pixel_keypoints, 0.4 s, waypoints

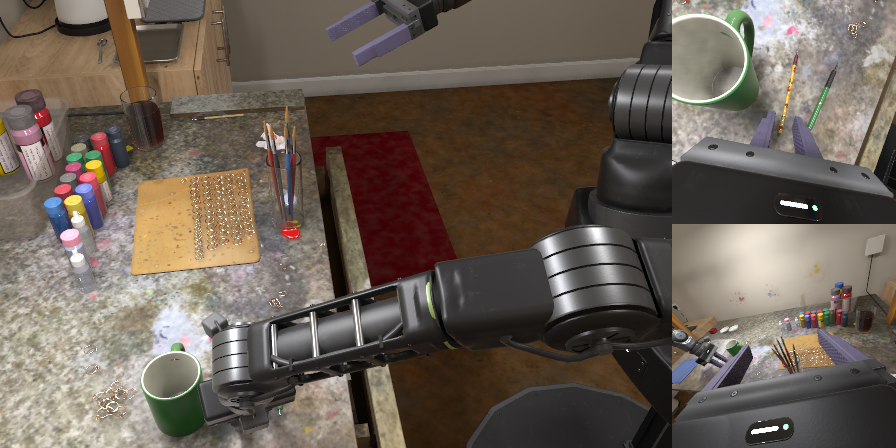R 19 -304 1043, -86 50 -6, -37 -55 75, 110. L -123 263 869, -11 46 88, 94 -23 24, 31. Camera 783, -1 -76 -65

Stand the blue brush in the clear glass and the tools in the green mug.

R571179500526250500496212500 L412752505429772504394789504
